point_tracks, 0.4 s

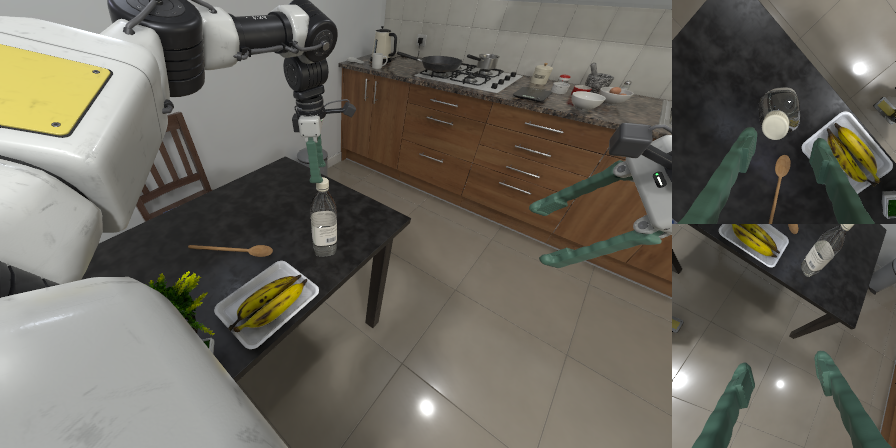R 319 12 437, -32 38 87, 11 -89 43, 70. L -50 -148 801, 6 73 68, -7 69 -72, 62. Head 42 41. Camera 736, 0 -76 -66
0: (650.9, 193.3, 0.333)
1: (556.2, 259.8, 0.418)
2: (543.8, 204.9, 0.457)
10: (311.7, 126.6, 0.719)
11: (314.9, 177.1, 0.772)
12: (318.2, 160.6, 0.831)
head: (0.734, 0.715)

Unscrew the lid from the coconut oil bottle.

0: (650.5, 193.1, 0.333)
1: (555.8, 259.7, 0.417)
2: (543.4, 204.8, 0.456)
10: (318.1, 120.6, 0.727)
11: (317.3, 171.5, 0.775)
12: (322.5, 156.7, 0.836)
